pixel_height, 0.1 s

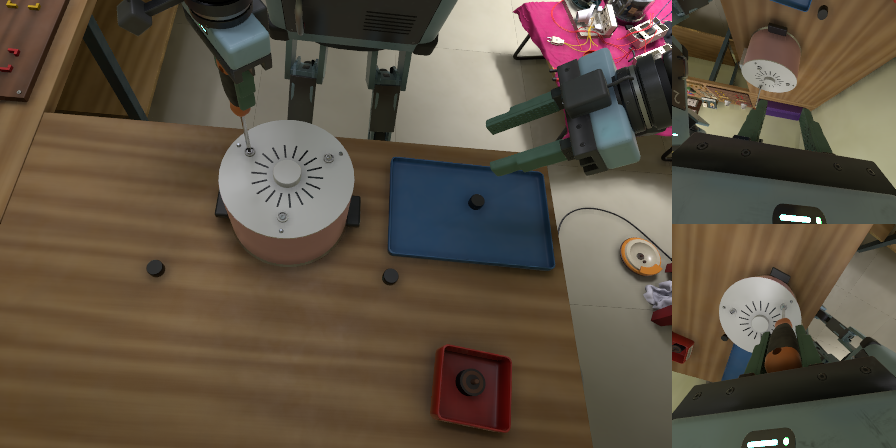R -94 448 378, 0 100 0, -58 0 82, 33. L 217 406 279, -71 71 3, -6 -1 -100, 46. Base. Camera 730, 6 92 40, 100 -7 0

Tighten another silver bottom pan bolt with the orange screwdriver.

R237087281500501499467 L500144323500500500500 B500500500
